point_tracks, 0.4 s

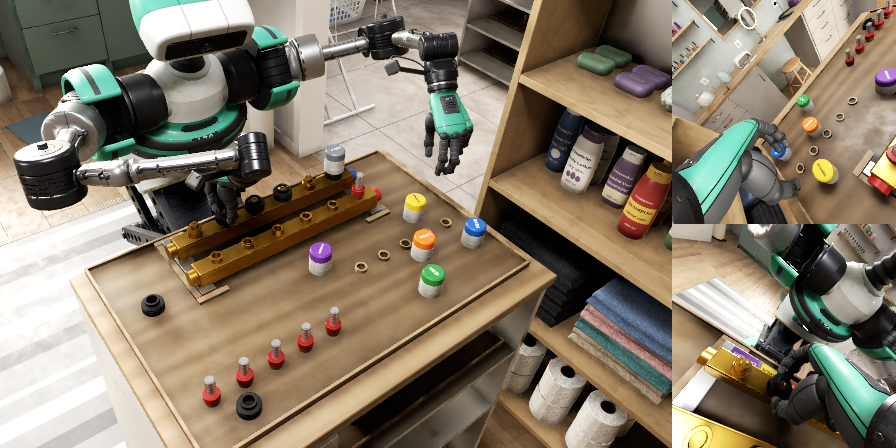R -218 -23 1165, -6 75 66, -57 -57 59, 33, tips 15 24 124, 24 72 125, 7 73 124, -10 40 64, -21 40 57. L 203 -130 1205, -7 75 66, -30 -64 70, 47, tips 15 -16 124, 24 -78 125, 6 -78 125, -10 -40 66, -21 -39 59. Base. Camera 1707, 6 -75 -66
0: (219.9, 161.9, 1.085)
1: (230.3, 219.2, 1.149)
2: (218.0, 204.0, 1.181)
3: (0.015, 0.024, 0.124)
4: (0.024, 0.072, 0.125)
5: (0.007, 0.073, 0.124)
6: (-0.010, 0.040, 0.064)
7: (-0.021, 0.040, 0.057)
10: (446.2, 107.4, 1.126)
11: (427.9, 150.0, 1.229)
12: (441.9, 168.8, 1.181)
13: (0.015, -0.016, 0.124)
14: (0.024, -0.078, 0.125)
15: (0.006, -0.078, 0.125)
16: (-0.010, -0.040, 0.066)
17: (-0.021, -0.039, 0.059)
base: (0.000, 0.000, 0.000)

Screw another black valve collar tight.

0: (218.3, 161.2, 1.086)
1: (219.5, 217.0, 1.151)
2: (226.6, 205.2, 1.179)
3: (0.017, 0.038, 0.121)
4: (0.023, 0.064, 0.124)
5: (0.006, 0.064, 0.122)
6: (-0.010, 0.040, 0.059)
7: (-0.020, 0.041, 0.054)
10: (446.0, 107.1, 1.126)
11: (427.7, 149.8, 1.228)
12: (441.7, 168.6, 1.181)
13: (0.016, -0.015, 0.124)
14: (0.024, -0.079, 0.125)
17: (-0.021, -0.039, 0.060)
